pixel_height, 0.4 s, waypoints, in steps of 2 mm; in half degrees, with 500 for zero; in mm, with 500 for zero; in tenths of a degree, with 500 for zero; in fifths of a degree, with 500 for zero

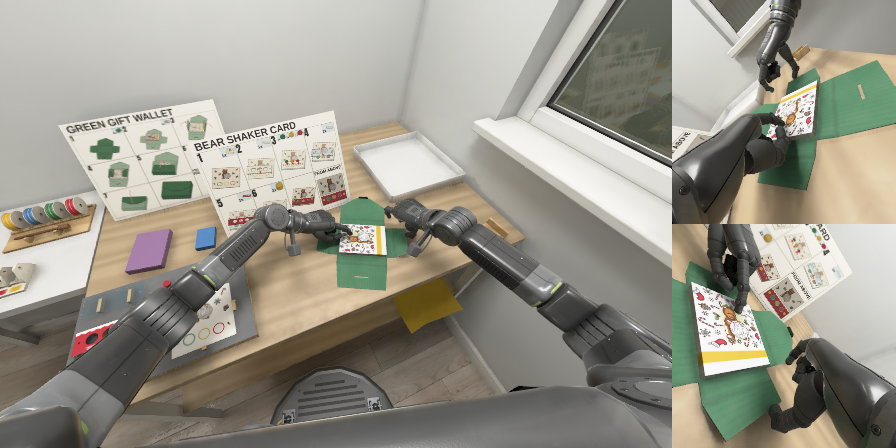R 192 595 476, 1 95 33, -63 -25 73, 43, tips 13 6 118, 15 86 118, 6 44 74, -10 40 66, -21 39 59. L -17 627 444, 24 96 11, -88 26 -39, 0, tips 32 -78 95, 29 -110 120, 5 -40 64, -10 -37 58, -22 -37 54. Base. Head -7 50. Camera 1429, 0 78 63, 100 0 0

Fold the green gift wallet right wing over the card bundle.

R393222423500500501496t510504499i500500500m500500500r500500500l500500500 L329242395498501505500t500500500i500515504m500500500r500500500l500500500 B500500500
